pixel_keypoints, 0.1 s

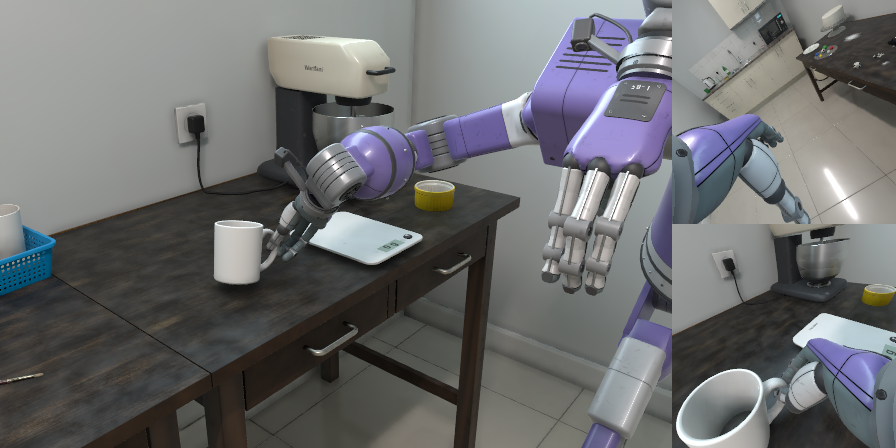R -107 40 1064, -61 73 29, 22 -19 96, 0, tips 20 45 122, 19 55 124, 2 52 124, -13 50 122. L 209 19 510, 1 93 37, 66 -29 70, 96, tips 15 12 123, 21 -106 124, 4 -106 125, -13 -107 122. Camera 489, -1 -93 -37

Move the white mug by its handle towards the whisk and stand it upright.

R477453502434531502438528502t494503499i502495499m503496498r500501500 L772317500
